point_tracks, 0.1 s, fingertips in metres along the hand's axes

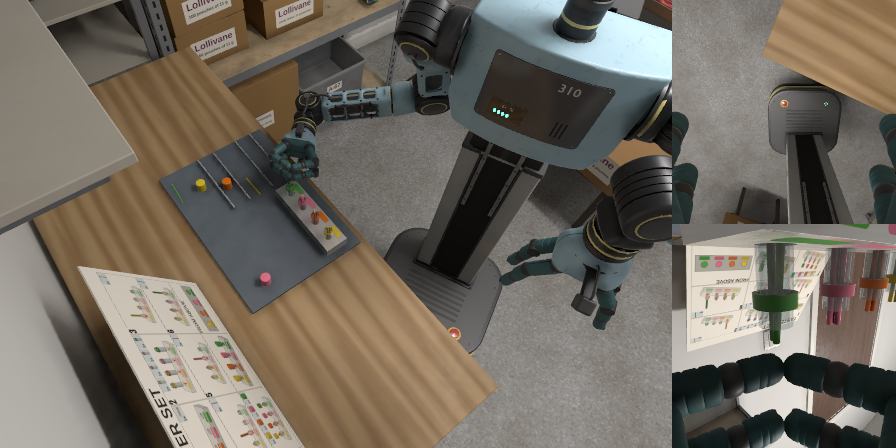R -105 -106 1070, -18 83 -53, 98 17 -6, 0, tips 19 -7 108, 19 7 109, -19 8 109, -19 -8 109. L 310 91 658, -4 53 85, -88 -42 22, 112, tips 19 66 131, 19 -66 131, -19 -66 131, -19 66 131. Base. Camera 965, 4 -53 -85
0: (300.3, 137.7, 1.133)
1: (284.6, 175.6, 1.071)
2: (293.2, 177.1, 1.070)
3 thumb: (0.019, -0.007, 0.108)
4 index: (0.019, 0.007, 0.109)
5 middle: (-0.019, 0.008, 0.109)
6 ring: (-0.019, -0.008, 0.109)
10: (599.8, 246.8, 0.556)
11: (510.4, 267.4, 0.673)
12: (602.7, 309.8, 0.644)
13 thumb: (0.019, 0.066, 0.131)
14 index: (0.019, -0.066, 0.131)
15 middle: (-0.019, -0.066, 0.131)
16 ring: (-0.019, 0.066, 0.131)
base: (0.000, 0.000, 0.000)

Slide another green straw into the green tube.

0: (300.3, 137.7, 1.133)
1: (281.4, 175.1, 1.071)
2: (296.4, 177.7, 1.069)
3 thumb: (0.019, -0.016, 0.108)
4 index: (0.019, 0.016, 0.109)
5 middle: (-0.019, 0.016, 0.108)
6 ring: (-0.019, -0.015, 0.108)
10: (599.9, 246.7, 0.556)
11: (510.4, 267.3, 0.673)
12: (602.7, 309.8, 0.644)
